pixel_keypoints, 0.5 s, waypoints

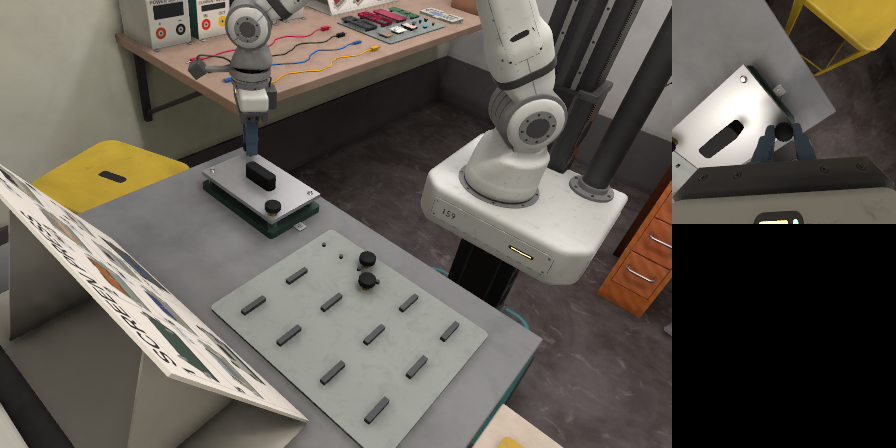R -162 -151 911, -11 77 63, -27 -64 72, 25. Camera 544, 11 -77 -63

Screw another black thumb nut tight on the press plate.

R414290500421392498407368503
